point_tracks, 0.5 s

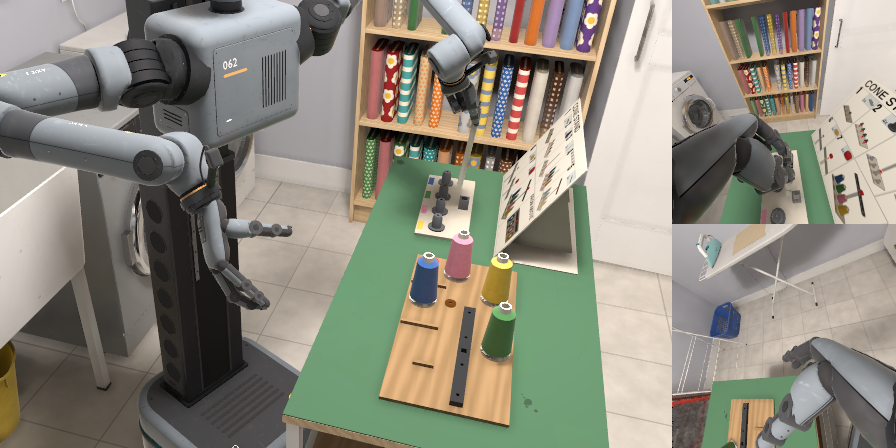R -99 65 1042, 87 38 32, -30 92 -26, 96, tips 17 -13 122, 29 106 123, 6 107 125, -18 107 121. L 332 -254 1623, 41 81 41, 2 44 -90, 0, tips 16 -36 123, 25 -58 124, 6 -45 63, -14 -43 56. Base. Camera 916, 4 -84 -54
0: (198.2, 236.2, 1.003)
1: (283.0, 230.6, 1.057)
2: (258.3, 300.8, 1.026)
3: (0.017, -0.013, 0.122)
4: (0.029, 0.106, 0.123)
5: (0.006, 0.107, 0.125)
6: (-0.018, 0.107, 0.121)
10: (456.3, 72.1, 1.574)
11: (474.1, 118.5, 1.614)
12: (472.4, 116.0, 1.632)
13: (0.016, -0.036, 0.123)
14: (0.025, -0.058, 0.124)
15: (0.006, -0.045, 0.063)
16: (-0.014, -0.043, 0.056)
base: (0.000, 0.000, 0.000)

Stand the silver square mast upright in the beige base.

0: (197.7, 236.4, 1.003)
1: (282.5, 230.7, 1.057)
2: (257.9, 300.9, 1.026)
4: (0.029, 0.106, 0.124)
10: (455.7, 82.4, 1.590)
11: (473.7, 127.7, 1.632)
12: (471.8, 125.1, 1.650)
13: (0.022, -0.054, 0.116)
14: (0.023, -0.041, 0.116)
16: (-0.013, -0.042, 0.056)
